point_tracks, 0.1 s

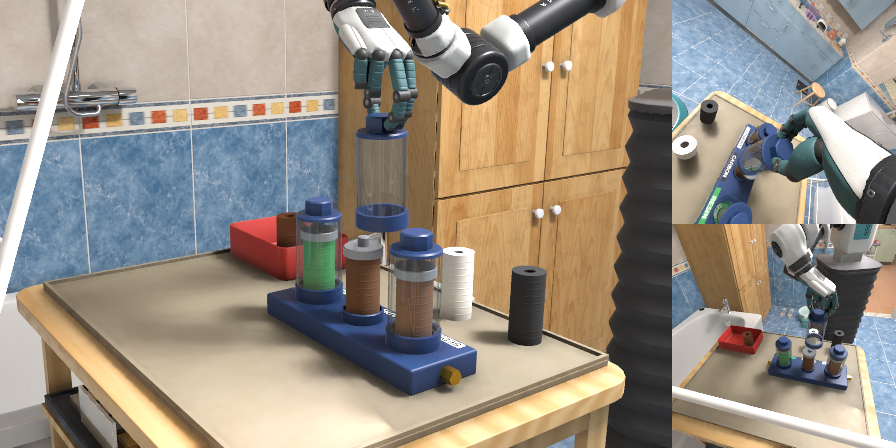R 62 -137 1022, -1 97 26, 50 23 -84, 29, tips 15 25 124, 23 67 125, 6 71 126, -10 43 56, -22 41 51. Base. Camera 1244, 0 -97 -25
0: (386.3, 18.4, 0.991)
1: (373.5, 113.2, 1.043)
2: (394.7, 117.7, 1.001)
3: (0.015, 0.025, 0.124)
4: (0.023, 0.067, 0.125)
5: (0.006, 0.071, 0.126)
6: (-0.010, 0.043, 0.056)
7: (-0.022, 0.041, 0.051)
base: (0.000, 0.000, 0.000)

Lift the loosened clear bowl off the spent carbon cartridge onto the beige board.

0: (419.1, 28.3, 0.996)
1: (411.1, 122.9, 1.042)
2: (422.6, 126.2, 1.012)
3: (0.017, 0.053, 0.115)
4: (0.022, 0.055, 0.122)
5: (0.006, 0.054, 0.120)
6: (-0.011, 0.043, 0.056)
